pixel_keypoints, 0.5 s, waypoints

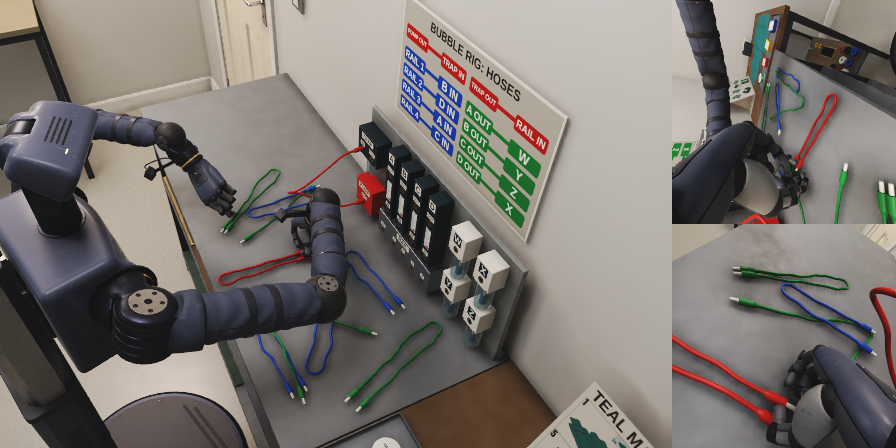R -92 73 1559, -6 87 49, -39 -47 79, 14, tips 18 25 108, 18 65 107, 6 44 75, -10 40 66, -21 39 60. L -268 -43 1484, 54 44 71, -33 -67 67, 16, tips 15 -25 124, 15 -69 125, 6 -43 74, -10 -40 66, -21 -39 60. Base. Camera 1157, 0 -71 -71

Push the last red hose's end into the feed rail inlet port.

R466481500466545502462538498t500503499i499501500m500500500l500500500 L360439500392465502396482498t500501500i500500500m500500499r500500500l501500499 B500500500
